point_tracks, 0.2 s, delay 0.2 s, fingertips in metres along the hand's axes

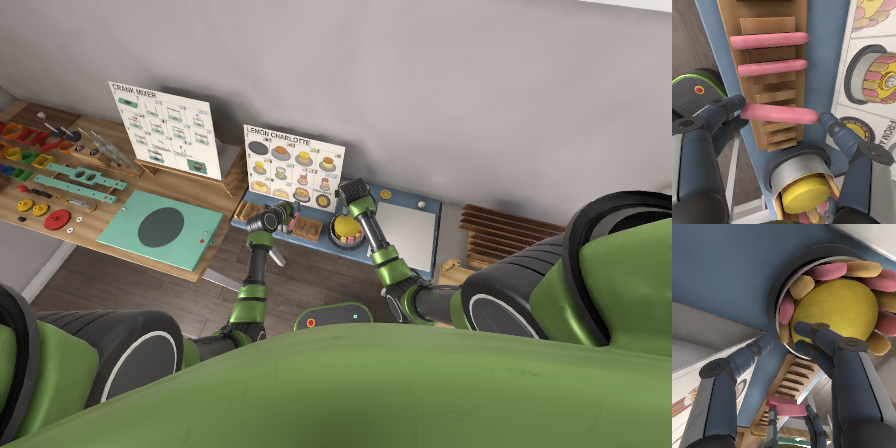R 39 -65 940, -2 43 90, 18 89 -42, 22, tips 0 -20 145, 12 19 147, -12 19 146. L -176 -18 954, 12 20 97, 42 -90 14, 79, tips 0 48 145, 12 -49 147, -12 -48 146. Base. Camera 933, 0 -42 -91
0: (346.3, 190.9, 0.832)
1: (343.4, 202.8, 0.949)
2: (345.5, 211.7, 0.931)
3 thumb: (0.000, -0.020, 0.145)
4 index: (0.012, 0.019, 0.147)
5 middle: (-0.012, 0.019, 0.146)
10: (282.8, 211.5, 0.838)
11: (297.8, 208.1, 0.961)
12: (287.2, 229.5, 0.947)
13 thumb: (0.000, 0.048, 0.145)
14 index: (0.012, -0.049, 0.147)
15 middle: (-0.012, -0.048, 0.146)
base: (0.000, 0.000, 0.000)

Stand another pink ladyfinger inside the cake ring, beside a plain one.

0: (329.2, 185.5, 0.748)
1: (327.7, 198.0, 0.868)
2: (331.7, 209.7, 0.847)
3 thumb: (0.000, -0.025, 0.145)
4 index: (0.012, 0.024, 0.147)
5 middle: (-0.012, 0.024, 0.146)
10: (272.1, 224.0, 0.797)
11: (300.0, 208.7, 0.872)
12: (292.2, 224.8, 0.915)
13 thumb: (0.000, 0.045, 0.145)
14 index: (0.012, -0.047, 0.147)
15 middle: (-0.012, -0.046, 0.146)
